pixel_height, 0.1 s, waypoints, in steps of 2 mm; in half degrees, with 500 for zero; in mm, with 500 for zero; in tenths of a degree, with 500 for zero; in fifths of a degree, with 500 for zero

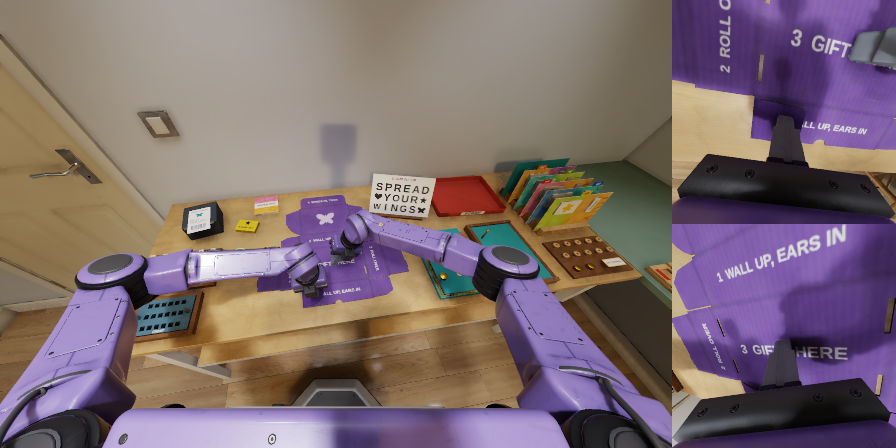R -5 684 408, -38 92 0, 91 38 14, 0. L -65 671 289, 9 99 6, 98 -10 15, 0. Base. Head 0 50. Camera 1500, 0 77 64, 100 0 0

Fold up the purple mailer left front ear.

R334261404499499499501 L315291410500500500501 B500500500 E500500
